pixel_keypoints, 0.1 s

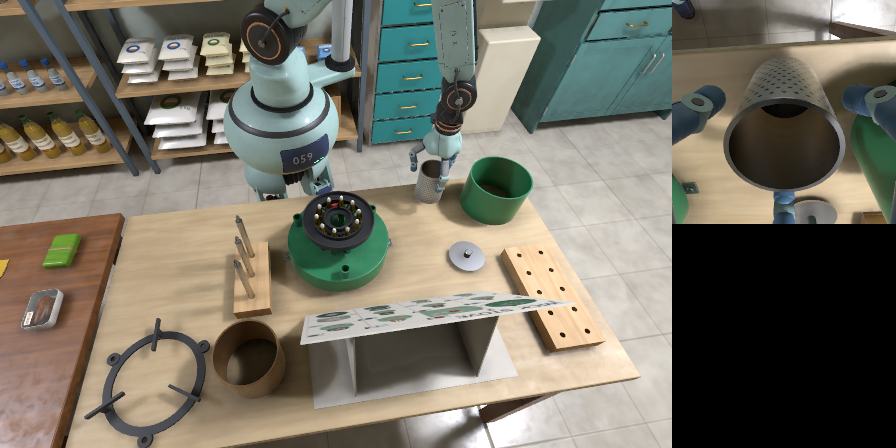R 267 -139 958, 1 61 80, 90 34 -26, 92, tips 0 -54 146, 47 27 147, -47 27 147. Base. Camera 766, -1 -61 -80

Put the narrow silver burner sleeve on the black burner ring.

R606371500578415499614431501t500505500i495498500m504497500
